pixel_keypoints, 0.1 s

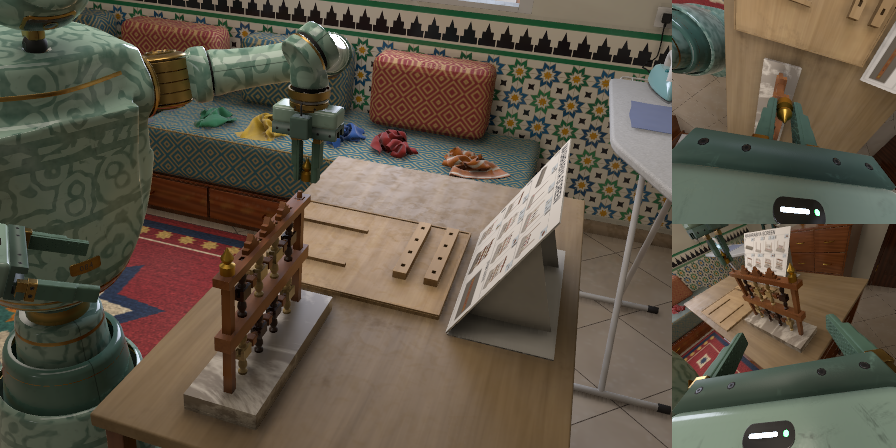R -330 59 906, 84 16 51, 40 44 -80, 110. L -50 -86 1190, -5 89 46, 95 18 -26, 21. Base. Camera 752, 6 -89 -46

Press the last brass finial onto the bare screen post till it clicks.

R149548500243531500254605500 L465328486469431489458429484 B500500500
